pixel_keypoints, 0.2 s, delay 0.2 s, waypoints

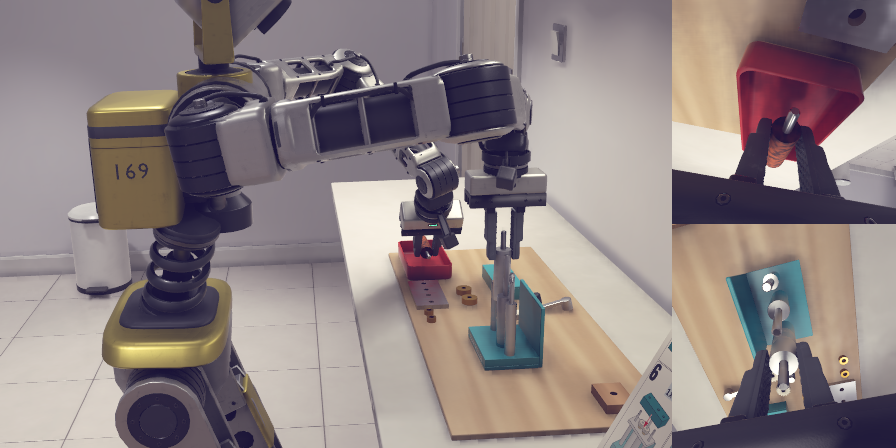R 250 40 1267, 3 96 29, -100 4 -4, 24. L 174 49 1639, -1 62 79, -100 4 -4, 24. Base. Camera 581, -3 -96 -29

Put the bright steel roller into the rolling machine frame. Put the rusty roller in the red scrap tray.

R666465509670579508657580509 L594490503582547503594546502 B499500500
